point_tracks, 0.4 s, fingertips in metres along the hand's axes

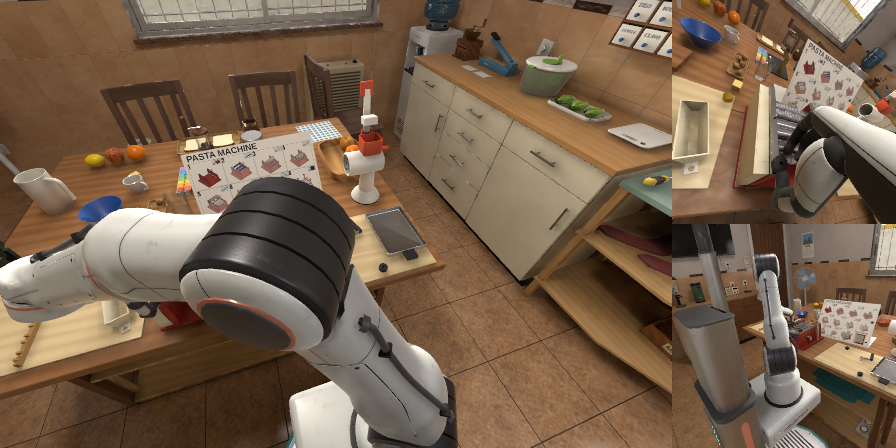R -413 169 666, -1 70 71, 12 -71 70, 17, tips 20 37 155, 25 88 154, 9 62 105, -14 57 94, -30 55 85. Base. Head -18 46. Camera 725, 0 -70 -72
0: (139.8, 263.1, 0.580)
1: (160.2, 299.4, 0.653)
2: (168.6, 286.0, 0.678)
3 thumb: (0.020, 0.037, 0.155)
4 index: (0.025, 0.088, 0.154)
5 middle: (0.009, 0.062, 0.105)
6 ring: (-0.014, 0.057, 0.094)
7 little: (-0.030, 0.055, 0.085)
base: (0.000, 0.000, 0.000)
head: (-0.308, 0.800)

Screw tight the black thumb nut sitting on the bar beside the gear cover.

0: (128.3, 267.9, 0.572)
1: (150.6, 303.6, 0.646)
2: (159.1, 290.2, 0.670)
3 thumb: (0.026, 0.040, 0.154)
4 index: (0.024, 0.093, 0.156)
5 middle: (0.009, 0.062, 0.106)
base: (0.000, 0.000, -0.001)
head: (-0.306, 0.801)
